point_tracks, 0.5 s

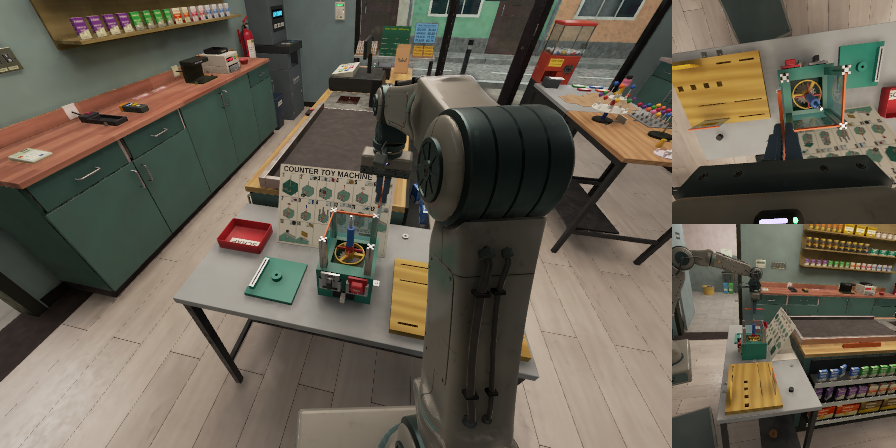R 115 -68 682, 0 75 66, -97 -17 19, 3. Base. Head -1 41. Camera 734, 0 -75 -66
0: (386.6, 151.9, 0.603)
1: (385.2, 196.6, 0.680)
2: (376.0, 195.2, 0.684)
base: (0.000, 0.000, 0.000)
head: (-0.025, 0.724)

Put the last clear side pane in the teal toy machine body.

0: (381.9, 154.1, 0.608)
1: (380.7, 197.9, 0.686)
2: (372.7, 196.9, 0.689)
head: (-0.028, 0.725)
